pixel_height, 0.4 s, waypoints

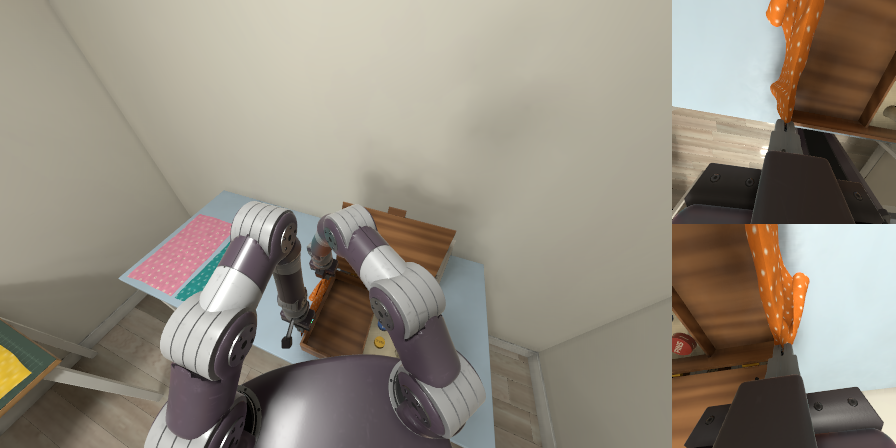R -37 782 465, 7 99 15, -93 1 36, 2. L -116 780 267, 0 100 0, 93 0 -37, 2. Base. Camera 936, 0 72 69, 100 0 0

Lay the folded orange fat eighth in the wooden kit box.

R326274154500500500502 L301326157500500500498 B475456500
